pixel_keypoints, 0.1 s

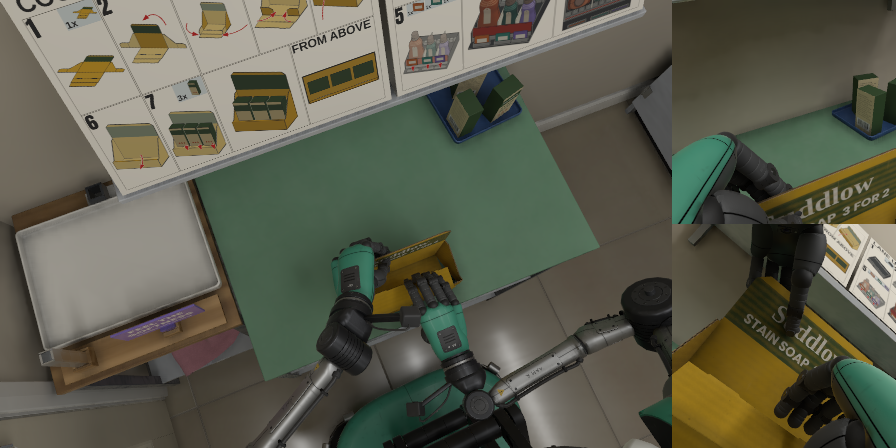R 145 131 1069, -27 -50 82, -26 -78 -56, 49, tips 15 11 125, 21 75 125, 4 75 126, -12 76 122, -27 80 110. L 83 60 989, 46 -7 89, 29 95 -8, 0, tips 16 -41 124, 21 -53 125, 5 -51 124, -12 -49 121, -28 -50 109. Base. Camera 1134, 0 -26 -97

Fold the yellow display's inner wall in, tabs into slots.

R604667504580621501574587506t500503500i500494500m500495500r500492500l500492499 L517565510547561509544544509t499469484i497529483m500505497r501505498l500500500 B500500500
